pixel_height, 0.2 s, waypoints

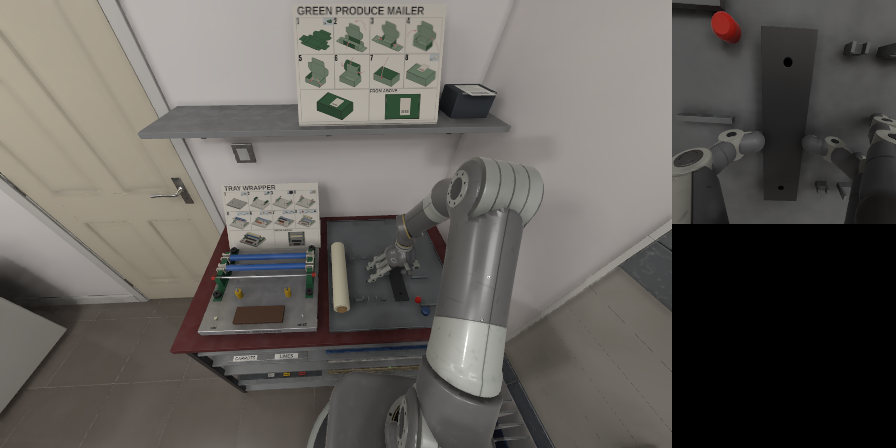R 245 795 530, 1 100 0, -100 1 -6, 45, tips 0 -36 158, 30 113 167, 0 32 160, -30 108 169. Base. Camera 816, 0 69 72, 100 0 0

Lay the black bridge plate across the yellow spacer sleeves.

R394271033500501501485t500506498i500492506m500490496r500489507 B500500501
